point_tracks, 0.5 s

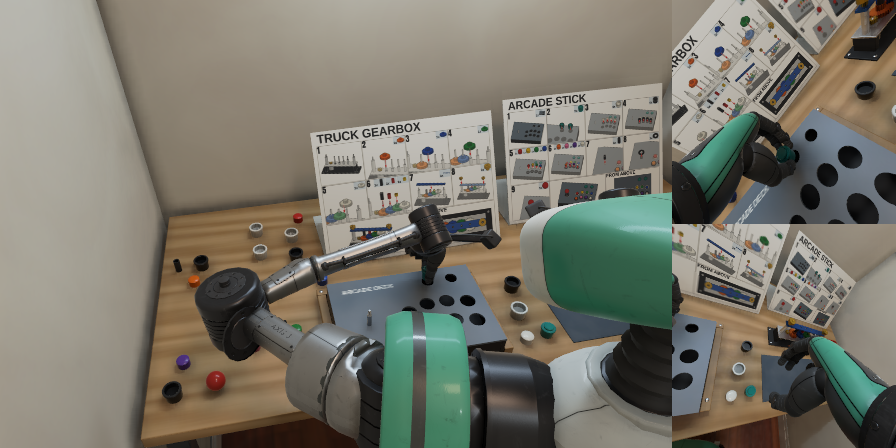R 401 78 861, 2 78 63, 33 -60 73, 43, tips 15 18 124, 24 76 125, 6 76 125, -10 40 67, -22 39 60. L 188 96 1001, 2 78 63, -17 62 -77, 16, tips 15 -31 124, 24 -61 125, 5 -62 125, -10 -43 56, -22 -41 51. Base. Camera 789, -2 -78 -63
0: (587.8, 213.1, 0.786)
1: (567.3, 280.4, 0.838)
2: (567.0, 256.1, 0.884)
3: (0.015, 0.018, 0.124)
4: (0.024, 0.076, 0.125)
5: (0.006, 0.076, 0.125)
6: (-0.010, 0.040, 0.067)
7: (-0.022, 0.039, 0.060)
10: (434.7, 224.3, 0.926)
11: (428.3, 277.1, 0.987)
12: (428.7, 264.7, 1.015)
13: (0.015, -0.031, 0.124)
14: (0.024, -0.061, 0.125)
15: (0.005, -0.062, 0.125)
16: (-0.010, -0.043, 0.056)
17: (-0.022, -0.041, 0.051)
base: (0.000, 0.000, 0.000)

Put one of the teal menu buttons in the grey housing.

5: (0.006, 0.076, 0.126)
6: (-0.010, 0.040, 0.066)
10: (434.9, 228.5, 0.934)
11: (428.6, 278.0, 1.001)
12: (428.9, 270.6, 1.017)
13: (0.015, -0.042, 0.121)
14: (0.023, -0.057, 0.124)
15: (0.006, -0.056, 0.123)
17: (-0.021, -0.041, 0.052)
